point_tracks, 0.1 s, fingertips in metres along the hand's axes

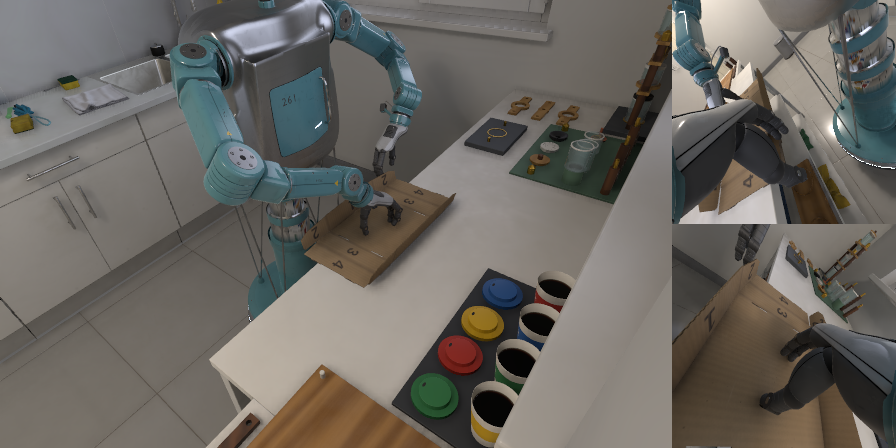R 117 4 1138, 8 78 63, 86 -37 35, 69, tips 15 6 124, 21 89 125, 4 90 125. L 157 -180 1323, 7 77 63, 57 -55 61, 60, tips 15 -9 125, 21 -84 125, 4 -85 125. Base. Camera 743, -7 -77 -63
0: (376.9, 188.0, 1.063)
1: (364.1, 230.5, 1.123)
2: (390.8, 218.4, 1.154)
3 thumb: (0.015, 0.006, 0.124)
4 index: (0.021, 0.089, 0.125)
5 middle: (0.004, 0.090, 0.125)
10: (384.6, 131.9, 1.247)
11: (390.8, 160.6, 1.347)
12: (378.2, 172.4, 1.298)
13 thumb: (0.015, -0.009, 0.125)
14 index: (0.021, -0.084, 0.125)
15 middle: (0.004, -0.085, 0.125)
base: (0.000, 0.000, 0.000)

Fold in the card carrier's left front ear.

0: (375.3, 192.6, 1.070)
1: (360.6, 235.2, 1.128)
2: (390.7, 221.8, 1.162)
3 thumb: (0.016, -0.003, 0.124)
5 middle: (0.003, 0.094, 0.125)
10: (393.1, 134.8, 1.227)
11: (398.7, 163.6, 1.327)
12: (386.2, 175.7, 1.278)
14 index: (0.022, -0.084, 0.125)
